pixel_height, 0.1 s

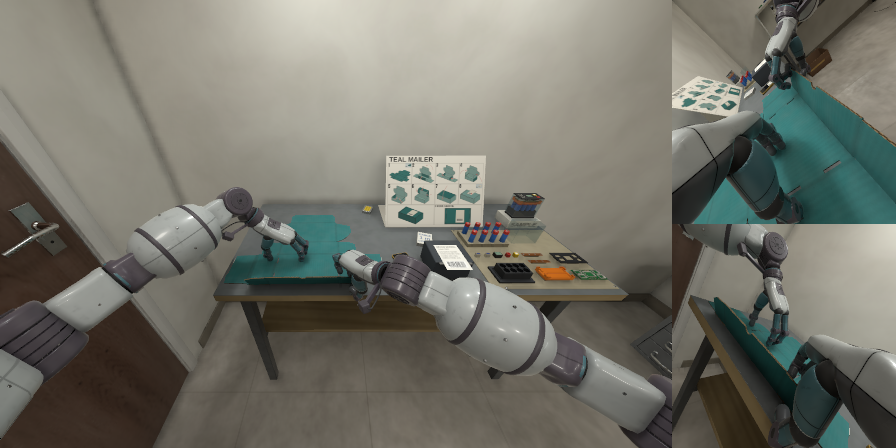R 30 534 470, -18 94 29, -51 -34 79, 29, tips 24 24 133, 25 92 135, 8 54 93. L -177 536 584, 1 99 14, -100 1 -4, 87, tips 21 -4 153, 30 -112 155, 6 -112 154. Base. Head 0 34. Camera 559, 0 56 83, 100 0 0

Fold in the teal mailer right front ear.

R345279023500495500501t500501500i500500499m500500500 L285258010499500499497t503499501i501502500m500500500 B500500500 E499500
